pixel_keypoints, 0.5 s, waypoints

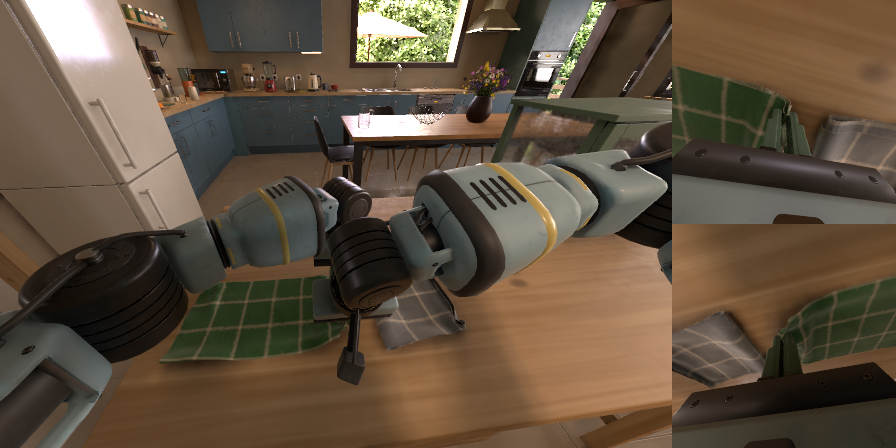R 16 164 393, -7 60 80, -99 4 -12, 2. L 4 131 512, -6 82 57, 99 -2 14, 9. Base. Head -8 35. Camera 1214, 0 -82 -57

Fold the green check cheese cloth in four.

R518601501516637501500638500 L502524504503584501493585502 B500500500 E500501
